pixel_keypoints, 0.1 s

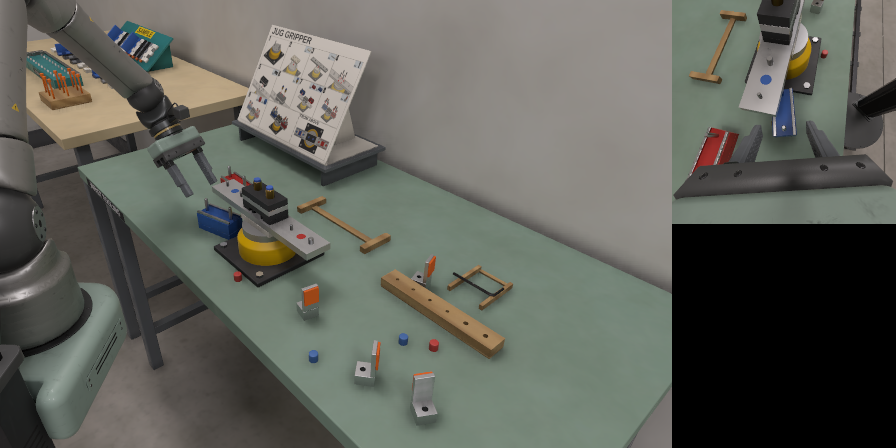R -303 -87 1136, 48 86 17, -54 44 -72, 63. Base. Camera 1433, 0 -85 -53

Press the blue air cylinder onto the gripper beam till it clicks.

R335370501377431501350452501 B500500500
